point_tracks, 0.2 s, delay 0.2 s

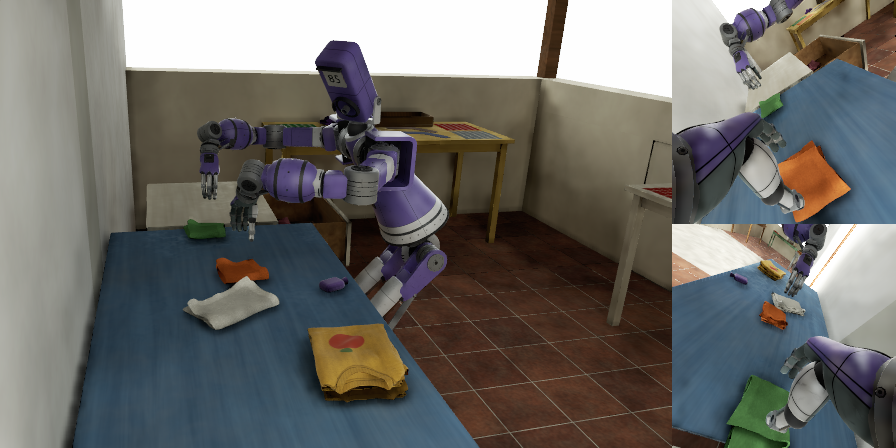R -435 -112 2141, -4 94 33, 13 33 -93, 60, tips 15 10 124, 21 84 126, 4 85 125, -12 85 122. L -260 22 1767, -5 94 33, 40 32 -86, 72, tips 15 -3 125, 21 -90 126, 4 -90 125, -12 -91 122. Base. Camera 1560, 5 -94 -32
0: (211.6, 158.5, 2.101)
1: (213.1, 188.4, 2.178)
2: (211.8, 194.8, 2.103)
3: (0.015, 0.010, 0.124)
4: (0.021, 0.084, 0.126)
5: (0.004, 0.085, 0.125)
6: (-0.012, 0.085, 0.122)
10: (246.1, 191.2, 1.728)
11: (250.6, 235.8, 1.727)
12: (242.0, 225.6, 1.806)
13: (0.015, -0.003, 0.125)
14: (0.021, -0.090, 0.126)
15: (0.004, -0.090, 0.125)
16: (-0.012, -0.091, 0.122)
base: (0.000, 0.000, 0.000)

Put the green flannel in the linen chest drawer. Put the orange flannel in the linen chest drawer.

0: (208.9, 166.8, 2.099)
1: (209.8, 196.8, 2.171)
2: (209.8, 202.7, 2.106)
3: (0.015, 0.014, 0.124)
4: (0.021, 0.083, 0.126)
5: (0.004, 0.083, 0.125)
6: (-0.012, 0.083, 0.122)
10: (243.7, 200.4, 1.747)
11: (247.7, 244.0, 1.750)
12: (240.1, 234.4, 1.822)
13: (0.015, -0.005, 0.124)
14: (0.021, -0.091, 0.126)
15: (0.004, -0.089, 0.125)
16: (-0.012, -0.088, 0.122)
